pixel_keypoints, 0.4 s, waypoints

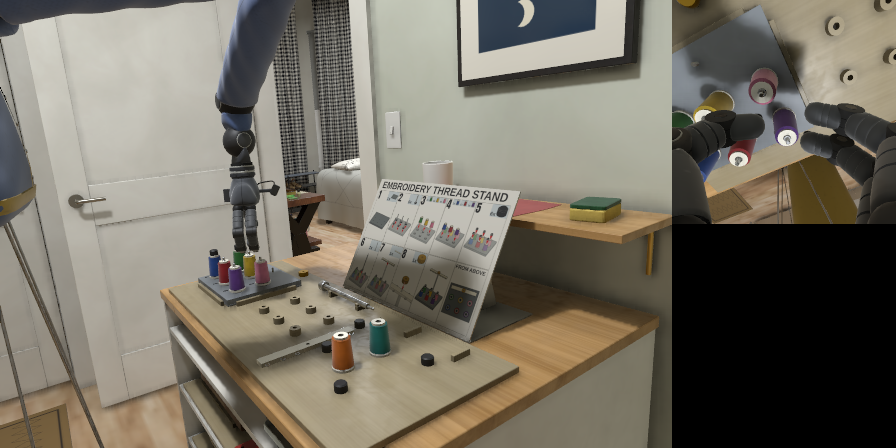R -210 63 1152, 8 99 15, 7 14 -99, 34, tips 0 -29 158, 15 28 160, -15 27 160. Camera 422, -8 -97 -21

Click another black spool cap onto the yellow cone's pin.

R450474406451548414459557407t500500500i500501500m500501500
